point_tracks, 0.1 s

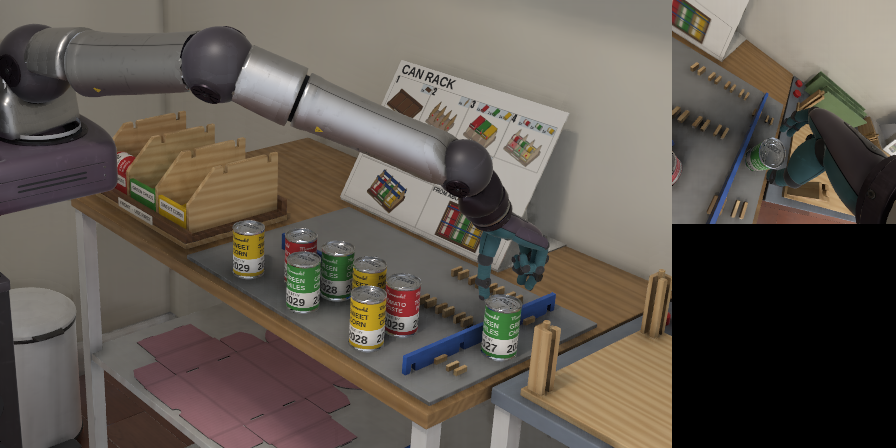R 249 88 1640, -4 92 40, 84 -19 51, 64, tips 15 7 125, 23 86 125, 6 86 126, -10 40 66, -21 40 59. Base. Camera 1662, 4 -92 -39
0: (513.2, 207.8, 1.592)
1: (482.9, 289.7, 1.618)
2: (526.3, 277.3, 1.661)
3: (0.015, 0.007, 0.125)
4: (0.023, 0.086, 0.125)
5: (0.006, 0.086, 0.126)
6: (-0.010, 0.040, 0.066)
7: (-0.021, 0.040, 0.059)
base: (0.000, 0.000, 0.000)

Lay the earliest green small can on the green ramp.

0: (513.8, 209.3, 1.593)
1: (483.8, 291.2, 1.619)
2: (527.0, 278.7, 1.662)
